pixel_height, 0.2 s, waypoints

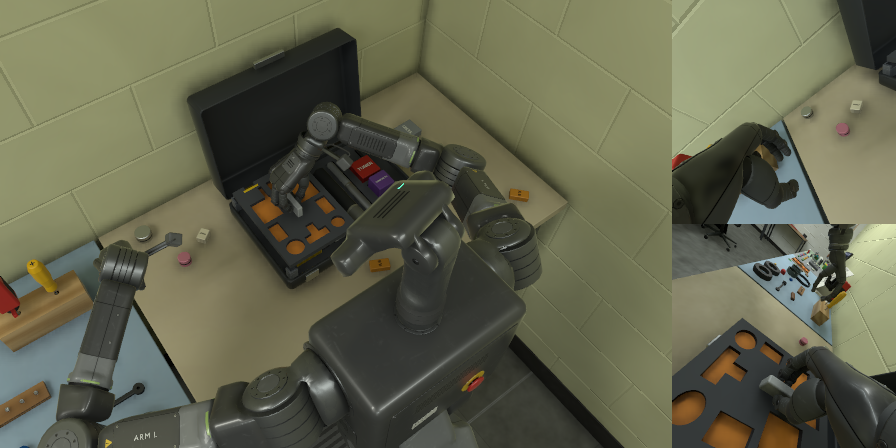R -100 1159 863, 0 100 0, -81 0 -58, 9, tips 15 35 124, 24 59 125, 7 59 125, -10 43 55, -22 42 51. L -415 1116 641, 0 100 0, 59 0 -81, 34, tips 15 -22 124, 24 -71 125, 6 -71 125, -10 -40 66, -21 -39 59. Base. Camera 1268, 0 82 57, 100 0 0

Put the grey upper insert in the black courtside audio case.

R293202106500501500491t502521492i498489496m499489495r500500500l500500500 L134275152500500500501t500501500i499500500m500501500r500500500l500500500 B500500500
